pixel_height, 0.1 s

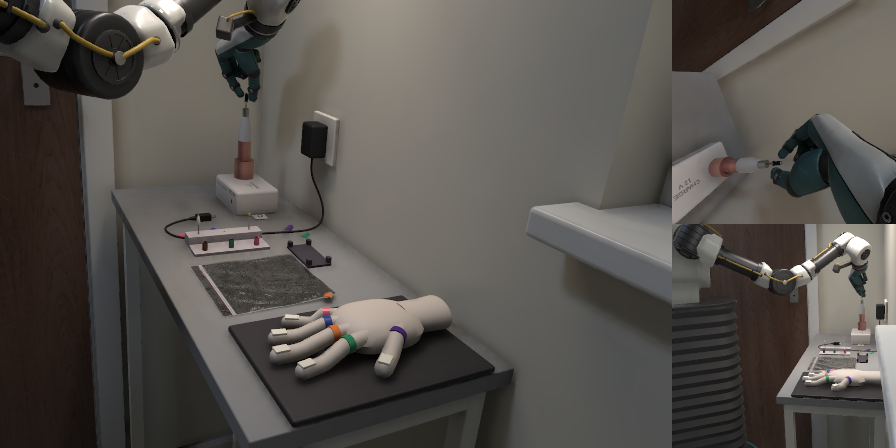R -148 142 1047, 18 91 38, -81 -8 58, 6, tips 15 32 124, 16 62 126, 6 44 73, -10 40 65, -21 40 58. Base. Camera 345, 3 34 94, 100 -9 0

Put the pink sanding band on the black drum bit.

R246086215500498500499t500500500i499499500m500500500r500500500l500499501 B500500500
